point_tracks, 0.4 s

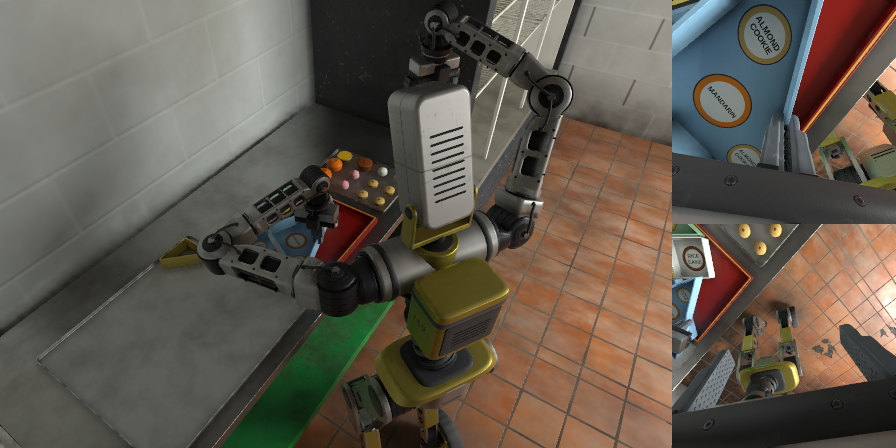R 233 -304 1153, 2 71 70, 91 -30 28, 110. L -50 40 1281, 1 71 70, 96 19 -20, 3. Base. Camera 1031, -1 -71 -70
0: (434.2, 56.3, 1.068)
1: (405.3, 108.3, 1.134)
2: (449.4, 96.6, 1.171)
10: (315.4, 205.7, 1.197)
11: (321.1, 238.2, 1.279)
12: (313.3, 236.6, 1.284)
base: (0.000, 0.000, 0.000)

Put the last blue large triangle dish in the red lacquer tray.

0: (434.4, 56.3, 1.068)
1: (405.4, 108.3, 1.134)
2: (449.5, 96.7, 1.171)
10: (343.0, 201.8, 1.221)
11: (346.2, 234.5, 1.301)
12: (340.2, 231.8, 1.309)
